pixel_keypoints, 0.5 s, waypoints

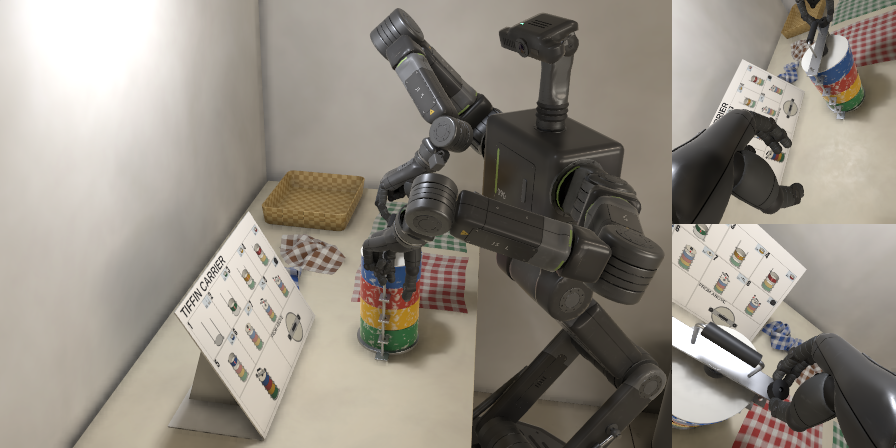R 134 -15 1591, 0 90 44, -98 -10 20, 18, tips 14 28 124, 24 61 125, 7 62 125, -10 42 56, -22 42 51. L 103 103 1221, 0 90 44, 48 39 -79, 45, tips 15 -17 124, 24 -76 126, 6 -77 125, -10 -40 66, -22 -39 60. Base. Camera 954, 0 -90 -44

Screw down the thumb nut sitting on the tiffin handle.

R561413499564491498555486501t502511497i499496498m499492497r500500500l501499500 L562494500571603498548575502t500501499i500500500m501500500r500500500l500500500 B500500500
